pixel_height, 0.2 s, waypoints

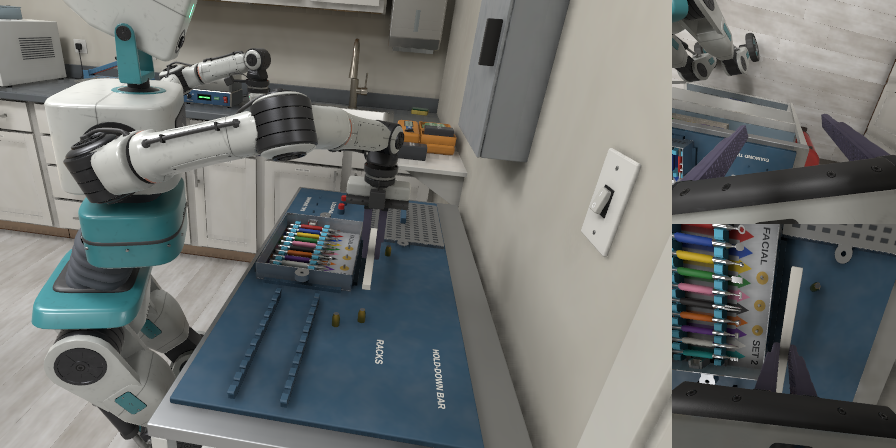R 112 457 856, 0 100 0, 99 0 -14, 15. L -221 373 1357, 0 100 0, -22 0 98, 128. Base. Camera 533, 3 42 91, 100 -7 0

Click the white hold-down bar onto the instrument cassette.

R352242086500499500485 L257145160 B500500500
